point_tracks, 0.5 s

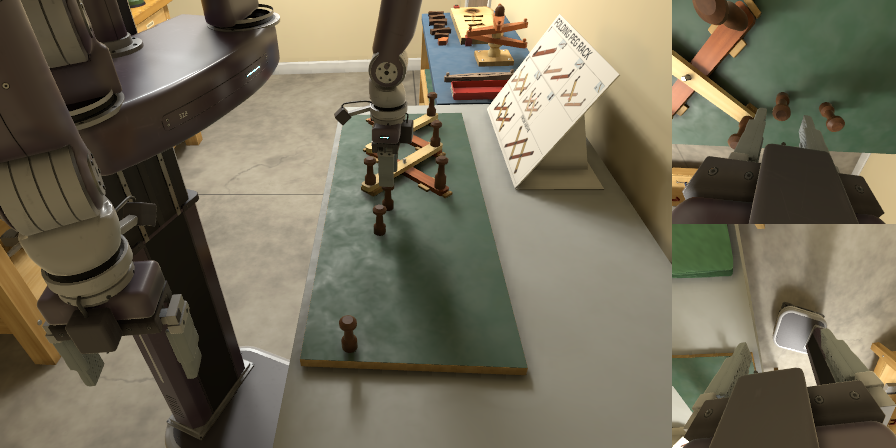R -202 146 496, 7 79 61, -100 8 1, 94. L 107 -104 972, 7 78 62, -23 62 -75, 46. Base. Camera 633, -7 -79 -61
0: (98.0, 281.1, 0.422)
1: (195.3, 359.1, 0.495)
2: (86.4, 367.6, 0.496)
10: (387.5, 118.2, 0.897)
11: (384.9, 181.0, 0.948)
12: (389.8, 163.5, 0.997)
base: (0.000, 0.000, 0.000)

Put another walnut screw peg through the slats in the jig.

0: (97.7, 279.6, 0.423)
1: (195.0, 357.6, 0.496)
2: (86.2, 366.2, 0.497)
10: (386.9, 120.7, 0.903)
11: (384.3, 183.2, 0.951)
12: (389.3, 166.1, 1.001)
